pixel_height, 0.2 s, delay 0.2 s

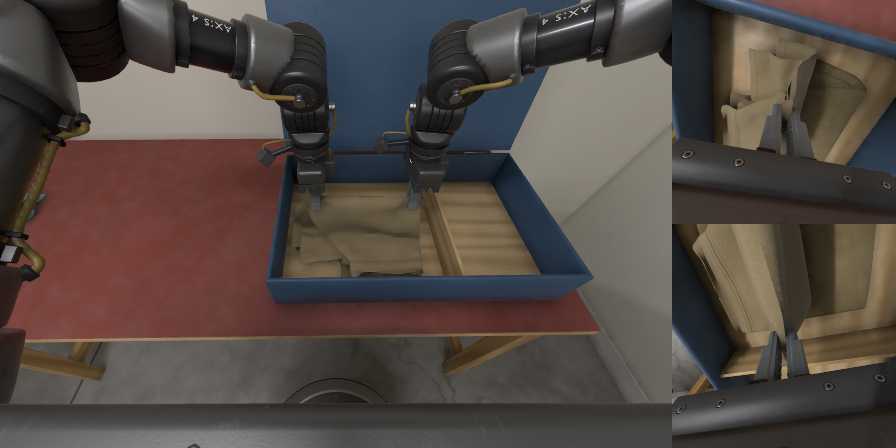R 169 427 398, 0 100 -7, -2 7 100, 8. L -44 428 396, 2 100 -8, -2 8 100, 8. Base. Head 0 52. Camera 577, 0 79 62, 100 0 0

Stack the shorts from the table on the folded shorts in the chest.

R405198121499500500499 L316199121500500498499 B500500500
